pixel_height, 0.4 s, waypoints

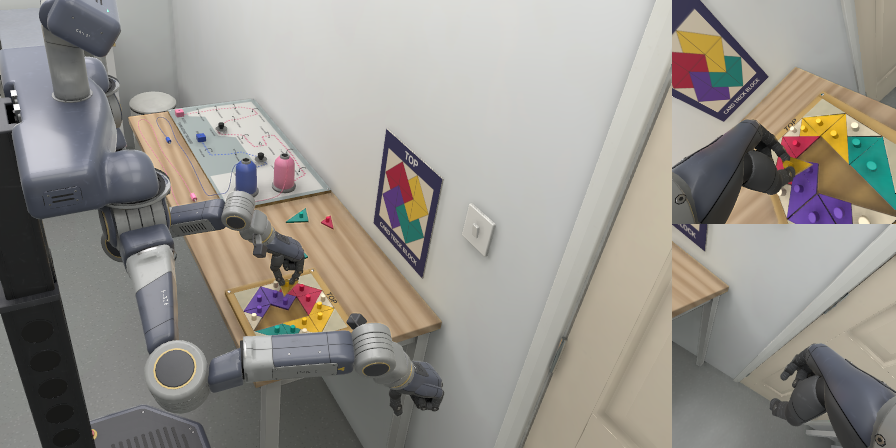R 210 951 767, 0 100 0, 90 0 45, 18, tips 15 24 125, 15 70 126, 7 43 74, -10 40 66, -22 39 60. L -41 1016 1174, -1 100 0, -96 -1 -29, 1, tips 15 -35 124, 16 -58 125, 7 -44 67, -10 -41 59, -21 -40 54. Base. Camera 1094, 4 58 81, 100 -8 0

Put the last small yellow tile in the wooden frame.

R409404143500500500499t500500500i500500500m500500500r500500500l501500499 L289288076499536500499t501495499i501506498m500500500r500500500l500500501 B500500500
